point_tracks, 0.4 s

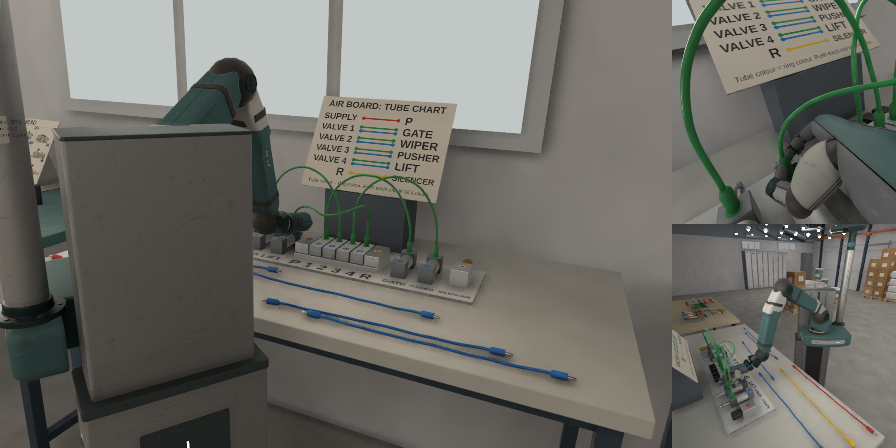R -128 11 1489, -28 25 93, 94 -14 32, 0, tips 20 35 104, 19 57 106, 6 45 63. Base. Camera 502, 4 -96 -29
0: (300.4, 216.1, 1.378)
1: (288.0, 227.3, 1.486)
2: (294.8, 226.3, 1.493)
3: (0.020, 0.035, 0.104)
4: (0.019, 0.057, 0.106)
5: (0.006, 0.045, 0.063)
base: (0.000, 0.000, 0.000)

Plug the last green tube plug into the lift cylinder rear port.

0: (300.0, 214.5, 1.377)
1: (287.6, 226.1, 1.485)
2: (294.2, 225.2, 1.492)
3: (0.020, 0.050, 0.096)
4: (0.022, 0.041, 0.096)
